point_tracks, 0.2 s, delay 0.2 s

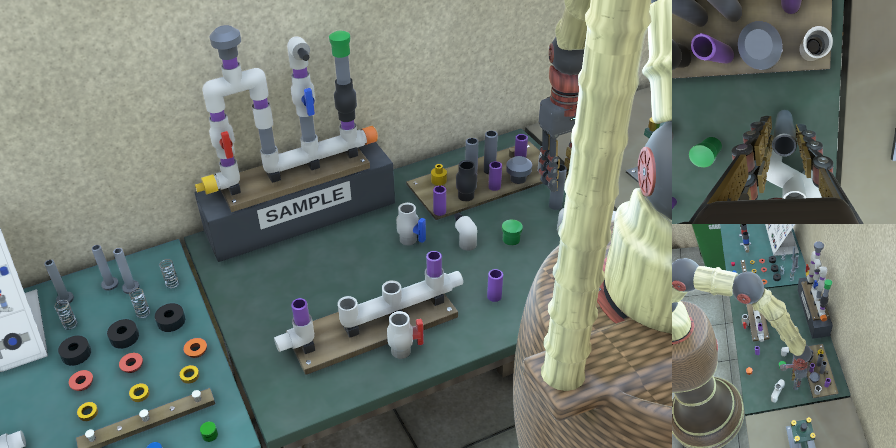R 451 -99 1602, 9 76 64, 93 -30 23, 30. Base. Camera 1087, -9 -76 -65
0: (563.6, 124.2, 1.525)
1: (547.1, 177.7, 1.597)
2: (568.5, 170.6, 1.608)
base: (0.000, 0.000, 0.000)

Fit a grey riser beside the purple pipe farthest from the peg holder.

0: (563.8, 124.2, 1.525)
1: (553.5, 175.4, 1.600)
2: (562.1, 172.6, 1.605)
